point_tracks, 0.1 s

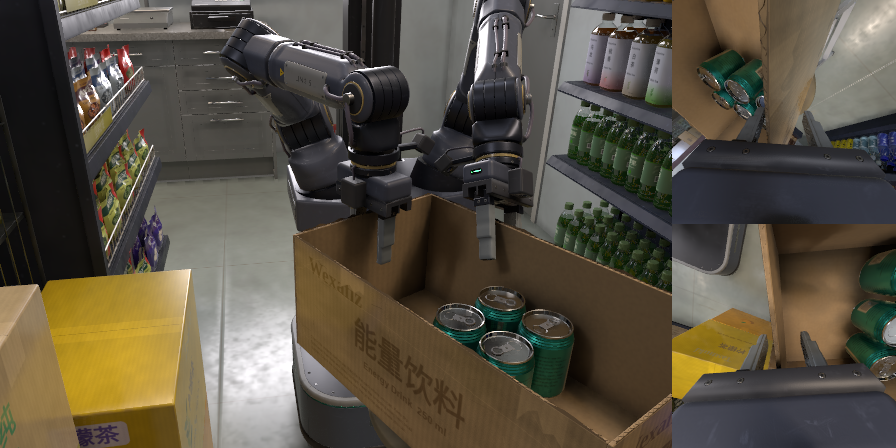R 52 35 831, 0 91 42, 60 33 -73, 47. L 228 41 787, -3 98 -19, 73 15 67, 55. Camera 793, 0 -91 -41
0: (372.2, 168.9, 0.781)
1: (356.1, 238.6, 0.855)
2: (385.2, 255.1, 0.806)
10: (497.3, 169.6, 0.809)
11: (513.4, 255.9, 0.812)
12: (484.6, 249.7, 0.762)

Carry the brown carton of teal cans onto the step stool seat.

0: (371.9, 162.9, 0.779)
1: (353.3, 232.2, 0.857)
2: (387.6, 251.1, 0.800)
10: (497.5, 164.9, 0.810)
11: (513.3, 251.6, 0.814)
12: (482.6, 243.9, 0.760)
